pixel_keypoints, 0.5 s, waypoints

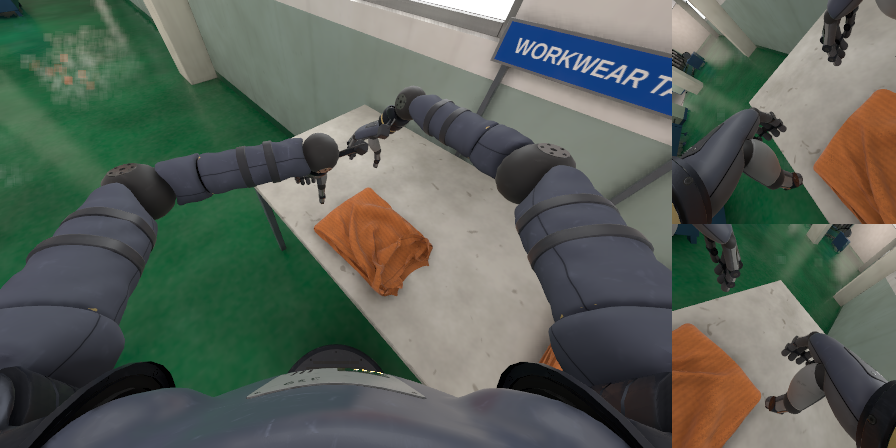R 89 -209 724, 3 59 81, -84 -42 34, 70, tips 15 4 125, 21 89 125, 4 89 126, -12 90 122, -26 88 109. L -57 -101 649, 1 60 80, 40 73 -55, 71, tips 15 -4 125, 21 -89 125, 4 -89 125, -13 -90 121, -27 -88 109. Base. Head 0 55. Camera 662, 0 -57 -82

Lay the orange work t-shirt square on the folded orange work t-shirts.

R526388605534437596515426588t500500500i500500500m500500500r500500500l499503499 L479432619487491603476459602t500500500i500500500m500500500r500500500l499497499 B500500500 E499500
